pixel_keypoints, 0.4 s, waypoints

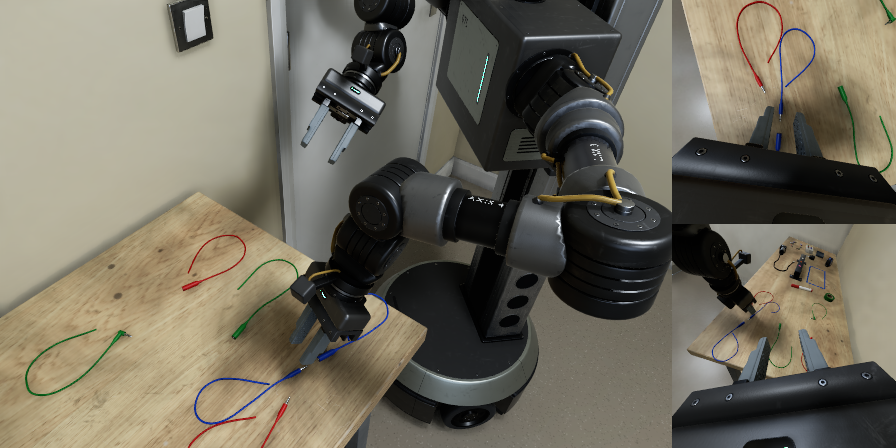R -24 -123 802, -47 84 -26, -85 -51 -11, 41. L -48 181 735, -46 78 43, -44 -62 65, 29. Camera 698, 2 -73 -68

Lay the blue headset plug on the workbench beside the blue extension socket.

R518300500500400500468370500 L531531448482605458500650448
